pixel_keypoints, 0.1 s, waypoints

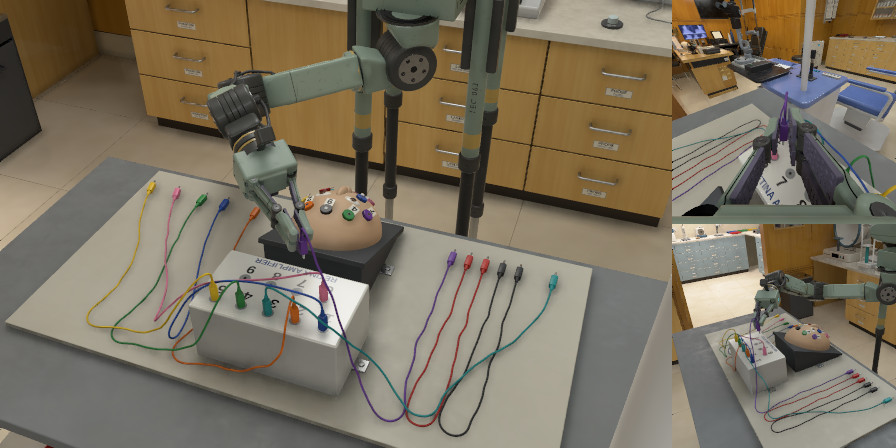R -55 10 1054, 43 77 -47, -90 31 -32, 11. Base. Camera 896, -2 -79 -62

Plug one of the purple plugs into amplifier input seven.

R424463545461544538448550540
